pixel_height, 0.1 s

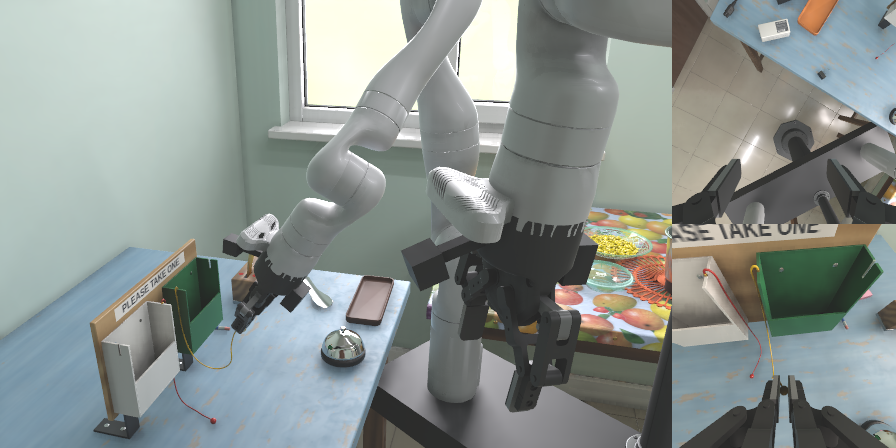R -149 523 847, -52 83 21, 39 0 92, 9. L 132 312 436, -10 99 6, -24 -8 97, 85. Camera 686, 0 39 92, 100 1 0

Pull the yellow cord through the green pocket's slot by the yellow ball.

R248303198499501497496 L494359374500500500500
